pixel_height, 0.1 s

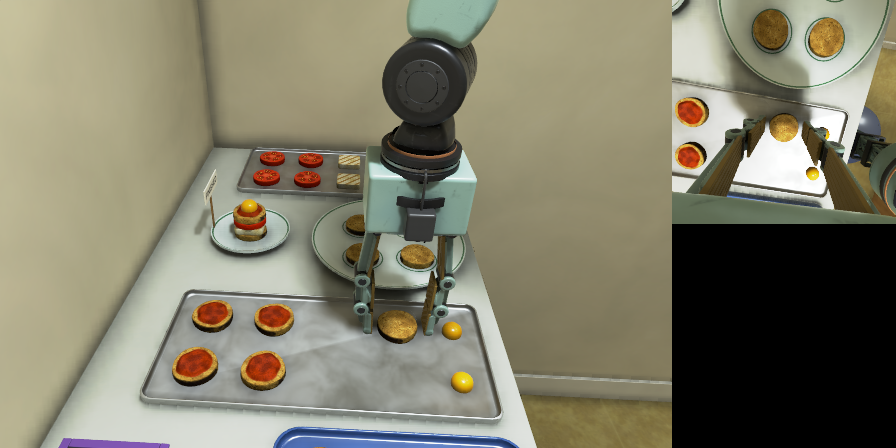R 102 490 515, 0 100 0, 100 0 -1, 72. Camera 521, 2 55 83, 100 -3 0

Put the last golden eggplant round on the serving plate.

R397314030500500500481
